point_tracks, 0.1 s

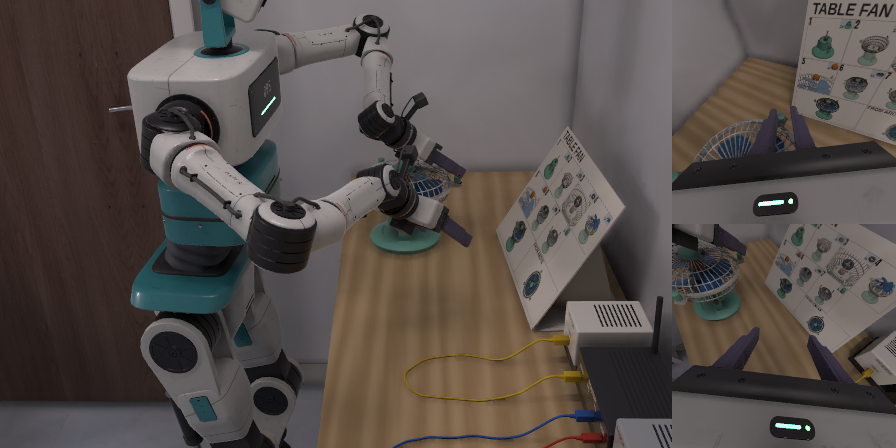R 209 16 1556, 54 32 78, 74 28 -62, 90. L 269 -124 1821, 72 36 60, 47 38 -80, 24. Base. Camera 917, -5 -89 -45
0: (414.3, 210.6, 1.463)
1: (420.1, 223.2, 1.590)
2: (466.8, 239.3, 1.522)
10: (419.1, 146.1, 1.749)
11: (459.7, 171.3, 1.803)
12: (448.2, 165.1, 1.838)
base: (0.000, 0.000, 0.000)

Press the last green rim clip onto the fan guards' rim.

0: (414.3, 210.7, 1.463)
1: (420.1, 223.2, 1.591)
2: (466.8, 239.4, 1.523)
10: (426.2, 138.3, 1.731)
11: (471.1, 167.6, 1.768)
12: (454.4, 157.0, 1.825)
